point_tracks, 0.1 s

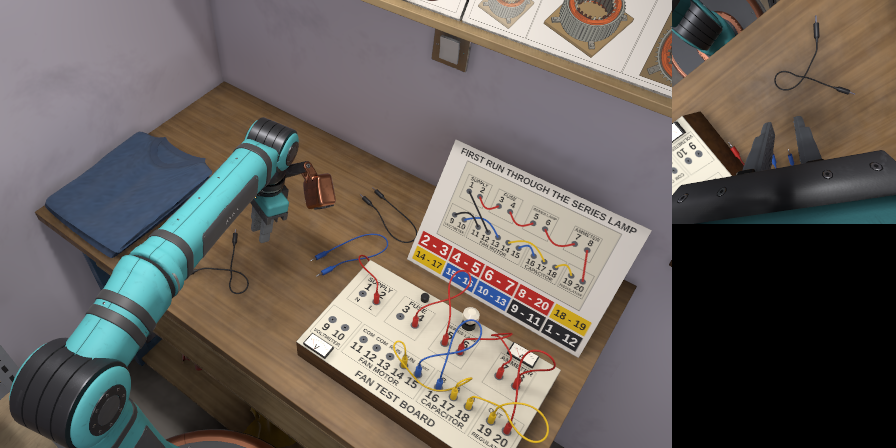R -158 15 1312, -17 72 67, -53 -64 56, 26. Camera 1153, -1 -66 -75
0: (265.1, 186.4, 1.232)
1: (264.7, 237.3, 1.299)
2: (254.5, 222.9, 1.325)

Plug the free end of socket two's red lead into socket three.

0: (300.9, 186.4, 1.235)
1: (301.9, 237.5, 1.302)
2: (288.3, 224.8, 1.326)
